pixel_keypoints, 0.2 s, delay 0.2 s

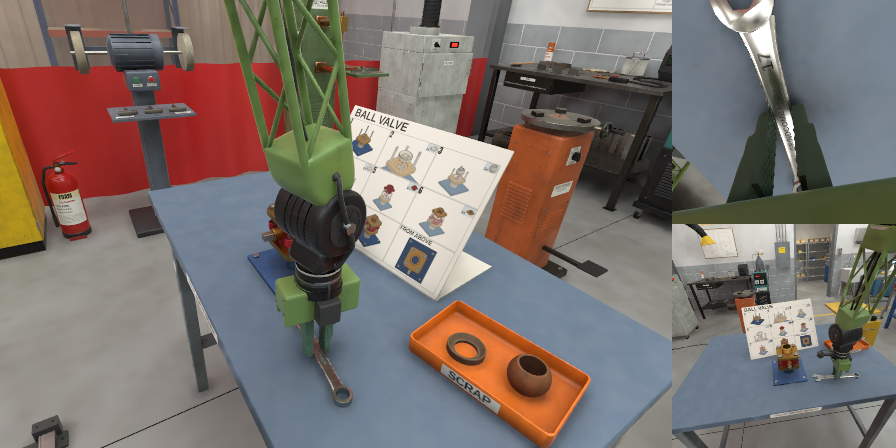R -31 199 609, -5 88 48, 90 -17 40, 17. Base. Camera 466, 5 -88 -48

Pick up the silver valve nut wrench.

R481590493473685499485680488 B500500500
